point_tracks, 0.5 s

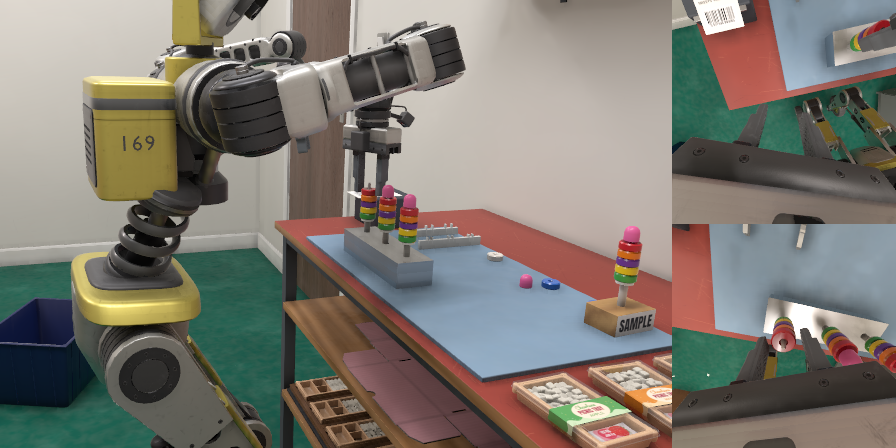R 67 -71 1268, -3 97 25, 73 19 -66, 44. L -69 -168 1379, 14 96 23, -6 24 -97, 44. Base. Camera 386, 4 -97 -25
0: (371.2, 125.7, 1.238)
1: (356.6, 184.4, 1.289)
2: (381.2, 189.3, 1.247)
10: (293.8, 88.2, 1.351)
11: (301.0, 146.6, 1.348)
12: (304.2, 142.9, 1.410)
base: (0.000, 0.000, 0.000)

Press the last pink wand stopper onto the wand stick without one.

0: (374.9, 110.6, 1.228)
1: (360.7, 170.3, 1.280)
2: (384.4, 175.0, 1.236)
10: (293.9, 88.2, 1.351)
11: (301.1, 146.6, 1.348)
12: (304.4, 142.9, 1.410)
